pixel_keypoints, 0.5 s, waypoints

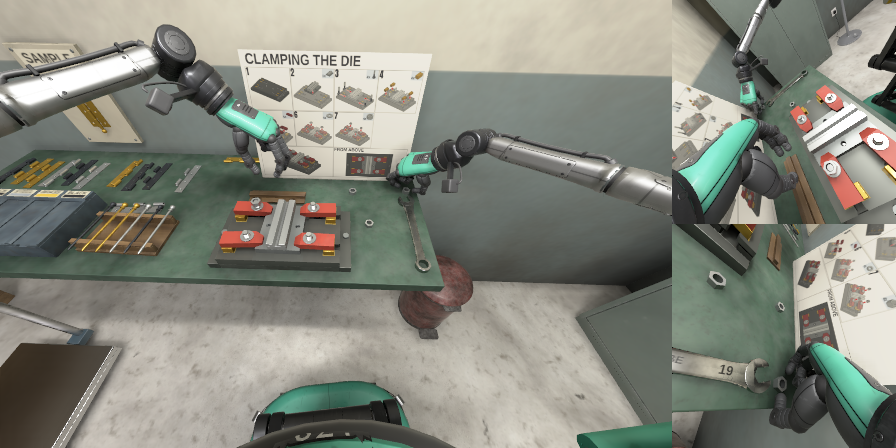R 200 -98 641, 11 45 89, -90 -34 28, 18, tips 17 24 107, 17 70 108, 6 44 74, -10 40 66, -22 39 60. L -149 -118 482, -1 64 77, -100 -4 1, 31, tips 15 -23 125, 24 -69 125, 7 -69 125, -10 -40 66, -21 -39 59. Base. Camera 426, 1 -65 -76

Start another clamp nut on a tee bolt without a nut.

R576408511576455506560447511t501499500i500500500m500499499r500500500l500500500 L415332500t500500499i500500500l500500500 B500500500
